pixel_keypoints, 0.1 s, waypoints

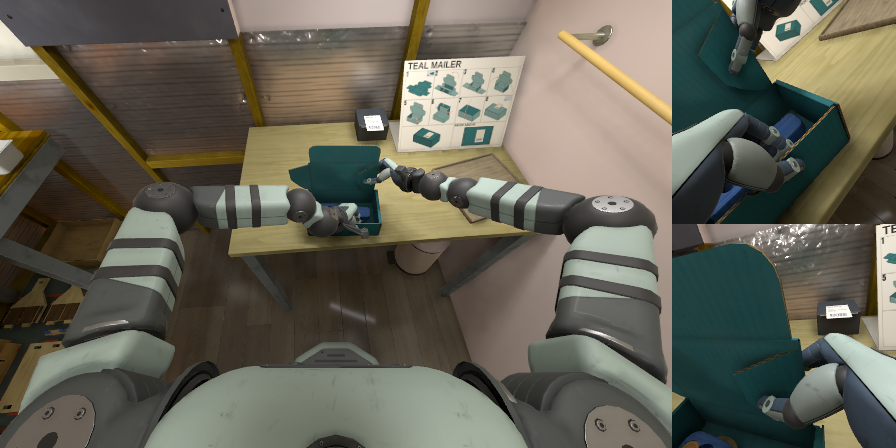R 88 -141 710, -85 22 48, 7 -85 53, 10, tips 12 20 104, 18 42 105, 6 44 105, -10 47 101. L 59 5 712, 33 52 79, -20 85 -48, 0, tips 15 -33 103, 18 -43 105, 4 -41 103, -10 -38 101. Base. Head 0 58. Camera 1521, 0 -53 -85

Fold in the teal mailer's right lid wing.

R569406503529439490529415514t501487500i500523498m499518500r500512501 L508468512518509510519500511t503470483i498518490m500505497r500502499 B500500500 E502499
